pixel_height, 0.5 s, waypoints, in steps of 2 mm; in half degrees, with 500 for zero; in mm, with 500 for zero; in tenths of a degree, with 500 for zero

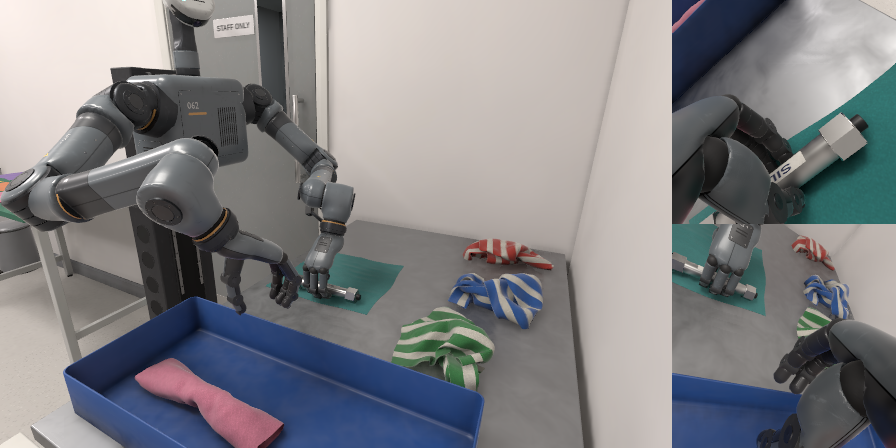R -124 305 520, 0 100 0, 82 0 58, 45, tips 17 16 124, 26 77 125, 6 78 125, -15 79 121. L -38 441 810, 10 98 18, 47 -20 86, 17, tips 18 -31 123, 25 -65 124, 6 -64 125, -14 -65 120. Base. Camera 1260, 0 32 95, 100 0 0

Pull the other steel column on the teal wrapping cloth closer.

R281291477500524500501t500499500i500500500m500499500r500499500 L311293410500500500485t504468486i498518493m500511496r500504499 B500500500
